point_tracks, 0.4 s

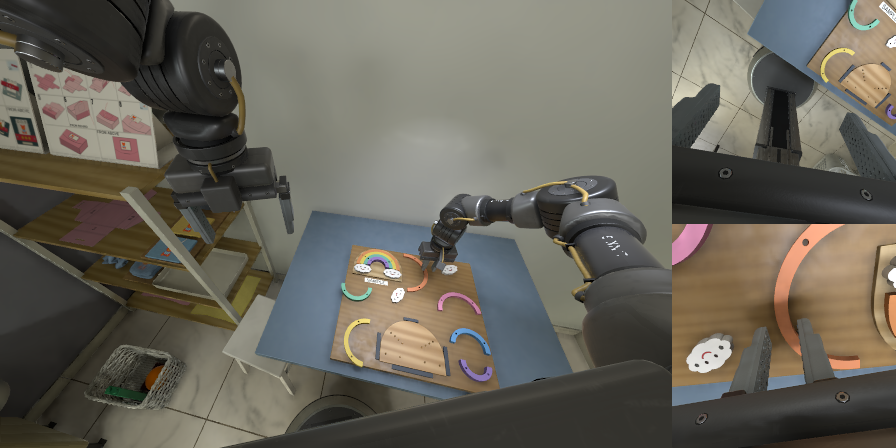R 345 161 833, 0 69 73, -99 -8 7, 25. L -133 8 345, 0 69 73, 99 -12 11, 110. Base. Camera 1605, 0 -69 -73
0: (438.6, 246.6, 0.746)
1: (434.1, 266.8, 0.831)
2: (421.6, 265.7, 0.834)
10: (219.4, 158.1, 0.257)
11: (291.3, 223.3, 0.352)
12: (204.1, 233.3, 0.337)
base: (0.000, 0.000, 0.000)

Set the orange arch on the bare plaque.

0: (437.7, 248.8, 0.754)
1: (433.3, 268.7, 0.839)
2: (420.9, 267.5, 0.843)
10: (219.5, 158.0, 0.257)
11: (291.4, 223.2, 0.352)
12: (204.2, 233.3, 0.337)
